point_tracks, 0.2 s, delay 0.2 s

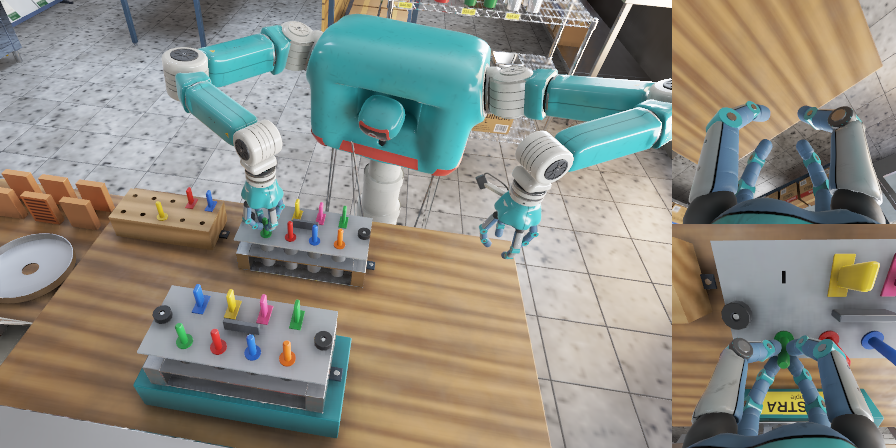R -157 -3 948, -6 70 72, 58 61 -54, 11, tips 0 -13 122, 13 0 121, 0 12 121, -12 0 121. L 341 38 877, -5 71 70, 4 -70 71, 43, tips 0 28 123, 28 0 123, 0 -28 123, -29 0 123. Camera 810, 5 -71 -70
0: (260.2, 180.2, 0.862)
1: (260.6, 217.5, 0.957)
2: (267.6, 226.1, 0.940)
3: (0.000, -0.013, 0.122)
4: (0.013, 0.000, 0.121)
5: (0.000, 0.012, 0.121)
6: (-0.012, 0.000, 0.121)
10: (522.6, 197.8, 0.792)
11: (498.1, 230.7, 0.899)
12: (505.4, 253.4, 0.854)
13: (0.000, 0.028, 0.123)
14: (0.028, 0.000, 0.123)
15: (0.000, -0.028, 0.123)
16: (-0.029, 0.000, 0.123)

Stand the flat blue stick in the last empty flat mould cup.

0: (259.6, 177.2, 0.856)
1: (258.1, 212.8, 0.955)
2: (269.1, 226.1, 0.929)
3: (0.000, -0.022, 0.123)
4: (0.022, 0.000, 0.123)
5: (0.000, 0.022, 0.123)
6: (-0.021, 0.000, 0.123)
10: (522.6, 197.8, 0.792)
11: (498.1, 230.6, 0.899)
12: (505.3, 253.5, 0.854)
15: (0.000, -0.029, 0.123)
